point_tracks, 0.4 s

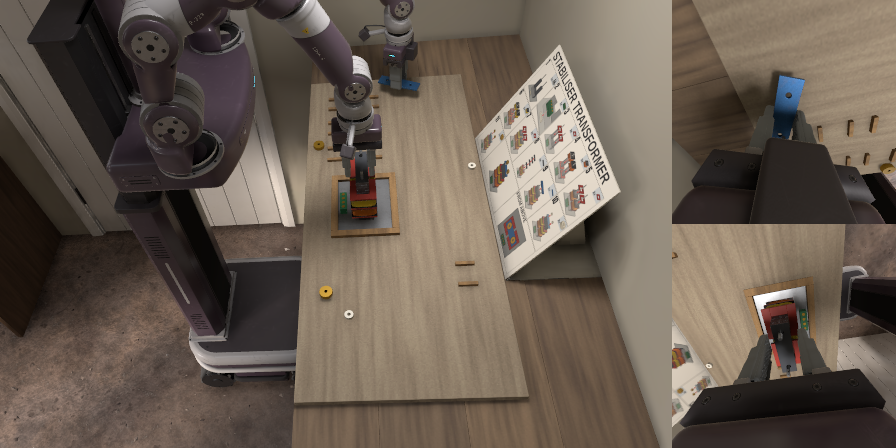R 49 -116 1162, 9 62 78, -100 6 7, 38. L 167 -384 1497, 9 63 78, -42 73 -54, 29. Base. Camera 1007, -9 -62 -78
0: (355.1, 123.1, 1.068)
1: (372.7, 166.1, 1.160)
2: (344.6, 167.9, 1.164)
10: (397.7, 39.4, 1.404)
11: (394.4, 84.4, 1.483)
12: (401.0, 73.5, 1.510)
base: (0.000, 0.000, 0.000)

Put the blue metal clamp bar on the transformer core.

0: (350.3, 164.4, 1.026)
1: (369.0, 205.5, 1.118)
2: (339.8, 207.2, 1.122)
10: (391.3, 46.3, 1.316)
11: (389.0, 89.9, 1.405)
12: (393.7, 85.6, 1.414)
